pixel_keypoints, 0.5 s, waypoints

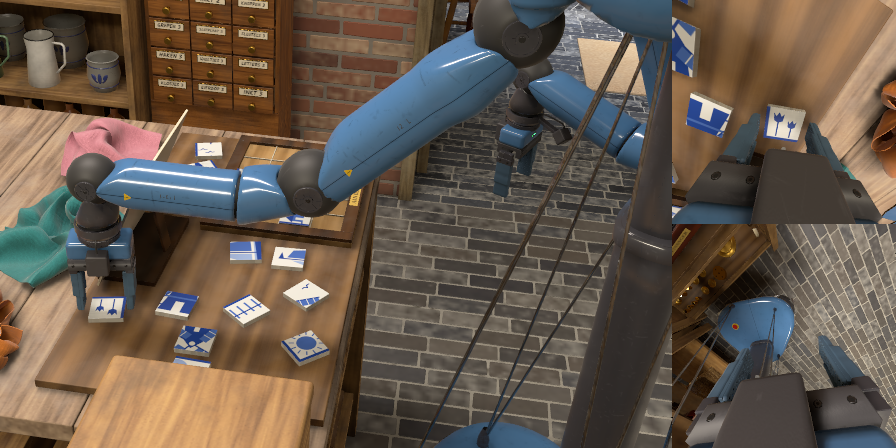R 347 -89 1815, -5 83 56, 57 -43 70, 94. L -365 119 1472, -5 83 56, -100 0 -10, 66. Base. Camera 983, 5 -83 -56

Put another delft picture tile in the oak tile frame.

R684350500 L265528505252619506292618504 B500500500
